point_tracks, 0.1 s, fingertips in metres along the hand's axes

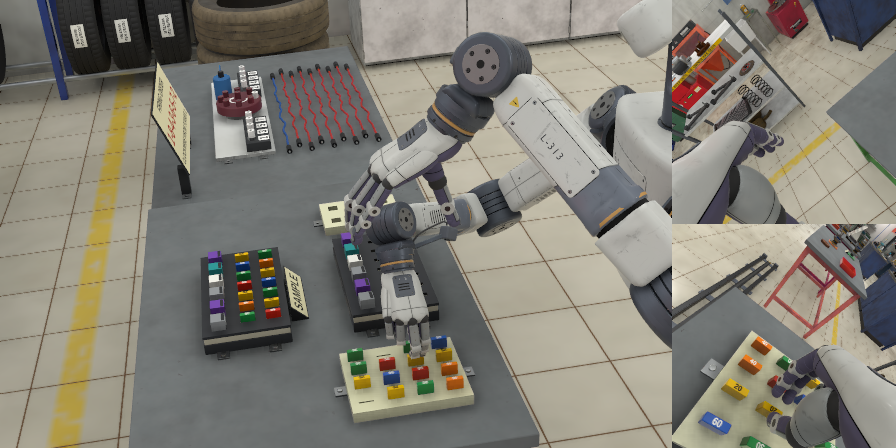R 142 216 1655, 8 87 49, 14 48 -87, 15, tips 15 32 125, 23 62 125, 6 62 125, -10 40 66, -21 39 60. L 84 -3 1129, 8 87 49, 100 -8 -2, 96, tips 15 12 123, 21 -106 124, 4 -106 125, -13 -107 122, -28 -104 102. Base. Camera 1922, -8 -87 -49
0: (411.8, 288.1, 1.596)
1: (412.7, 338.4, 1.671)
2: (416.9, 350.1, 1.640)
3 thumb: (0.015, 0.032, 0.125)
4 index: (0.023, 0.062, 0.125)
5 middle: (0.006, 0.062, 0.125)
6 ring: (-0.010, 0.040, 0.066)
7 little: (-0.021, 0.039, 0.060)
10: (399.0, 130.2, 1.070)
11: (451.6, 216.9, 1.128)
12: (356.3, 225.0, 1.130)
13 thumb: (0.015, 0.012, 0.123)
14 index: (0.021, -0.106, 0.124)
15 middle: (0.004, -0.106, 0.125)
16 ring: (-0.013, -0.107, 0.122)
17 little: (-0.028, -0.104, 0.102)
base: (0.000, 0.000, 0.000)

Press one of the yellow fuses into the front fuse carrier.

0: (411.9, 296.5, 1.606)
1: (412.7, 346.3, 1.680)
2: (416.8, 358.0, 1.650)
5 middle: (0.007, 0.062, 0.126)
6 ring: (-0.011, 0.040, 0.066)
10: (398.9, 130.5, 1.070)
11: (451.6, 217.1, 1.128)
12: (356.2, 225.2, 1.130)
